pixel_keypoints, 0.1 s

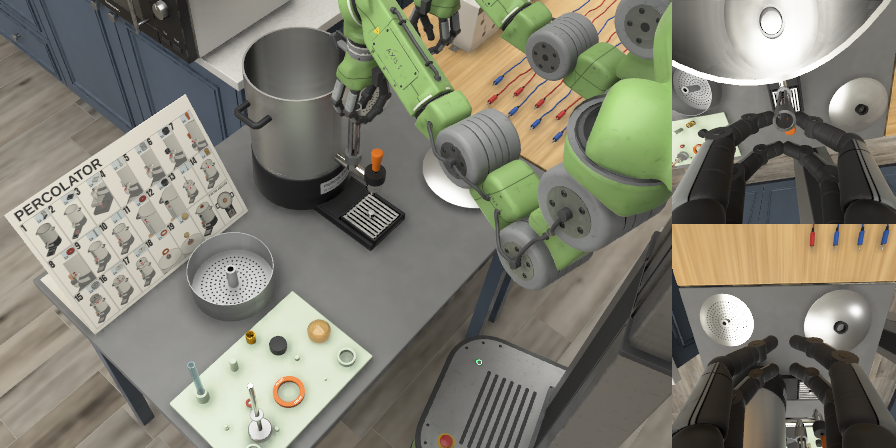R 209 -397 1516, -1 59 81, 75 54 -39, 12, tips 19 -14 146, 18 14 147, -18 14 147, -18 -14 146. L 47 -211 1318, -1 59 81, 81 -47 35, 18, tips 19 17 146, 18 -17 146, -18 -6 142, -18 5 142. Base. Camera 1256, 1 -59 -81

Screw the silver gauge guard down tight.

R601158500t500500500i500500500m500500500 L522261498526333494514335502t500483493i500521491m500509496r500491496 B500500500
